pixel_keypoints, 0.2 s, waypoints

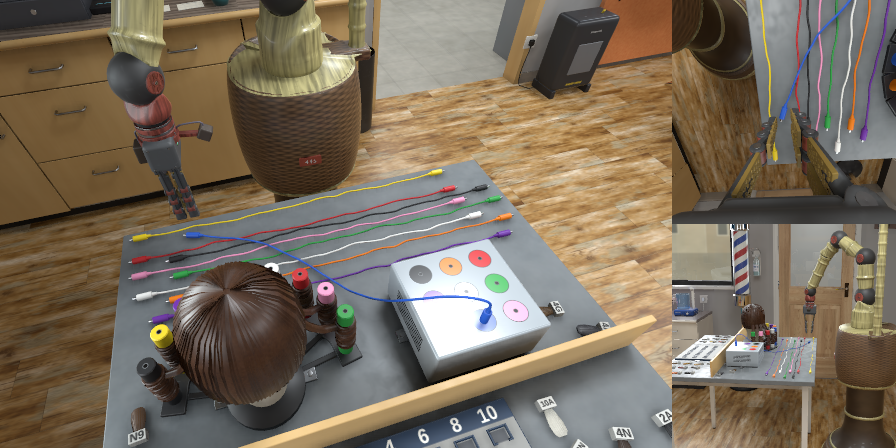R -314 -40 826, 1 69 72, 27 70 -67, 22. Base. Camera 674, -2 -68 -74

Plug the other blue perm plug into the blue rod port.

R330406511348463510348483510 B500500500
